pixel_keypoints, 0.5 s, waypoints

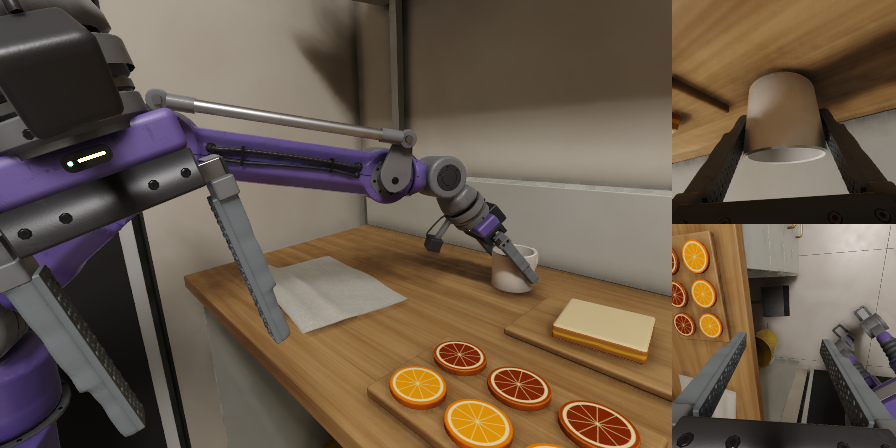R -78 81 217, 29 89 36, -82 43 -38, 80. L 331 81 675, 68 67 29, -18 -23 96, 72. Camera 310, -7 -97 -25

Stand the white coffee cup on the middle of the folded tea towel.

R264424504 L637475485662531480690552493
